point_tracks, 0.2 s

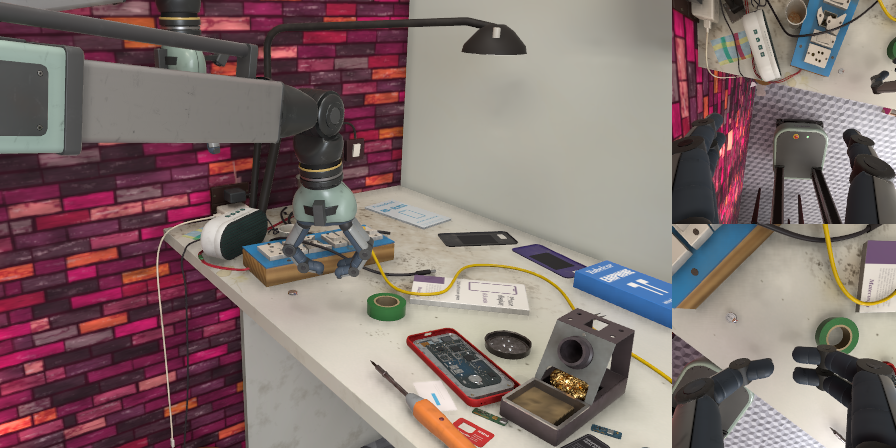R -7 75 926, 8 90 43, 99 -1 -17, 17, tips 0 -18 128, 12 16 129, -12 16 129. L -232 -137 977, -1 94 34, 68 25 -69, 126, tips 0 75 145, 12 -74 147, -12 -74 147. Camera 440, 1 -94 -34
0: (322.9, 199.0, 0.874)
1: (317.8, 273.3, 0.929)
2: (342.6, 273.5, 0.923)
3: (0.000, -0.018, 0.128)
4: (0.012, 0.016, 0.129)
5: (-0.012, 0.016, 0.129)
10: (181.1, 55.4, 0.936)
11: (211.8, 142.6, 0.926)
12: (163.5, 127.8, 1.027)
13: (0.000, 0.075, 0.145)
14: (0.012, -0.074, 0.147)
15: (-0.012, -0.074, 0.147)

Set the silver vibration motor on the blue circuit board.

0: (301.4, 194.5, 0.914)
1: (291.8, 268.7, 0.960)
2: (317.8, 267.7, 0.960)
3: (0.000, -0.019, 0.129)
4: (0.012, 0.019, 0.131)
5: (-0.012, 0.018, 0.130)
